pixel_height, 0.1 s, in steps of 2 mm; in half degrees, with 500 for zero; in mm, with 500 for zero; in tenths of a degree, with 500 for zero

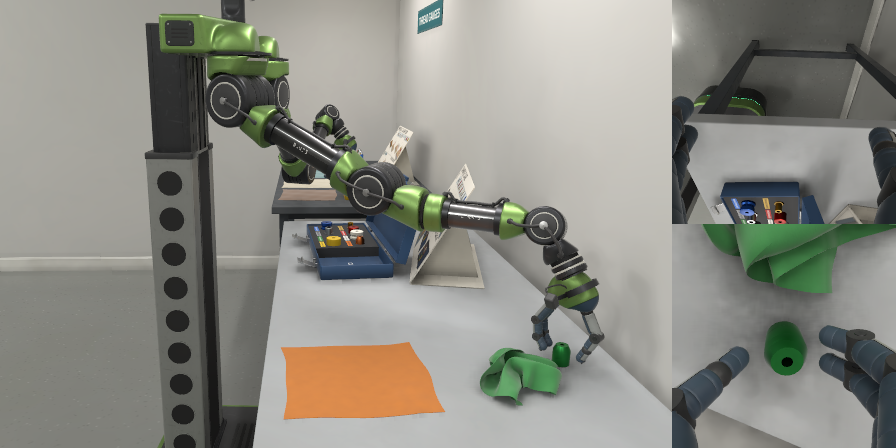R 435 497 1040, -4 100 4, -70 -6 71, 53, tips 0 -35 145, 12 34 147, -12 34 146. L 38 373 2312, 0 98 -20, 100 0 -1, 126, tips 0 75 145, 12 -74 147, -12 -74 147. Base. Camera 1351, 0 24 97, 100 -1 0

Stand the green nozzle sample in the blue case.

R562348426500500500501t500500500i500500500m500500500 L344173489 B500500500
